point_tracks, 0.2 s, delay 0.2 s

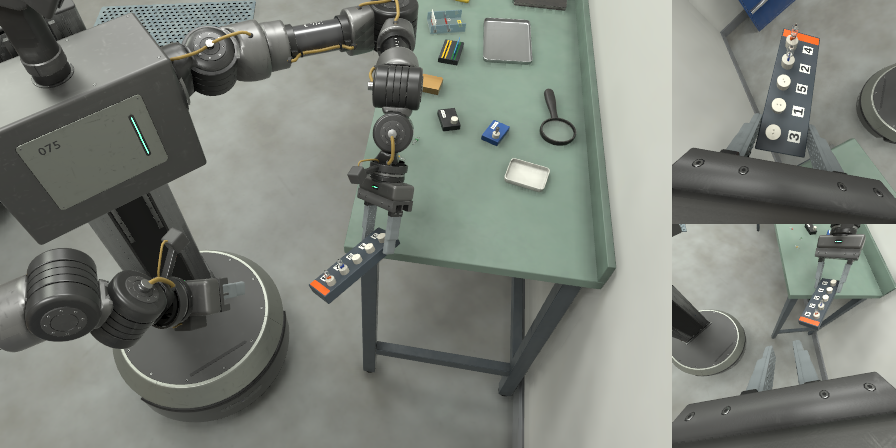R -169 103 864, 43 -1 90, 90 -10 -42, 26. L 80 34 1043, -12 96 25, -52 -28 81, 60. Camera 1811, -5 -58 -81
0: (175.0, 298.8, 0.756)
1: (215.8, 289.4, 0.874)
2: (239.6, 287.8, 0.855)
10: (385.9, 178.9, 1.012)
11: (365.2, 234.7, 1.075)
12: (389.7, 247.4, 1.010)

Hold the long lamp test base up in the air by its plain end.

0: (229.5, 287.7, 0.818)
1: (257.9, 285.6, 0.937)
2: (280.7, 278.6, 0.921)
10: (365.0, 202.1, 0.965)
11: (347.2, 260.0, 1.025)
12: (360.4, 273.2, 0.961)
